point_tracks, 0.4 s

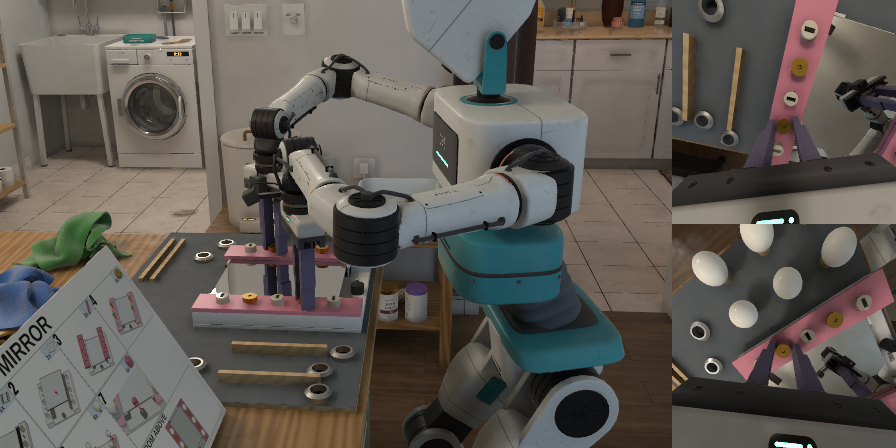R -126 46 1574, 2 94 35, 68 24 -69, 32. L -55 130 1342, 2 94 35, -28 -33 90, 31. Base. Camera 651, -2 -94 -35
0: (271.4, 189.8, 1.532)
1: (266.6, 241.7, 1.592)
2: (282.1, 248.3, 1.556)
10: (301.6, 233.5, 1.300)
11: (300.6, 290.9, 1.365)
12: (307.6, 303.0, 1.318)
base: (0.000, 0.000, 0.000)

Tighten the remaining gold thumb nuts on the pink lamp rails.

0: (270.9, 190.4, 1.532)
1: (261.7, 244.9, 1.578)
2: (285.9, 246.2, 1.569)
10: (300.8, 234.7, 1.300)
11: (290.4, 295.8, 1.352)
12: (317.1, 300.0, 1.333)
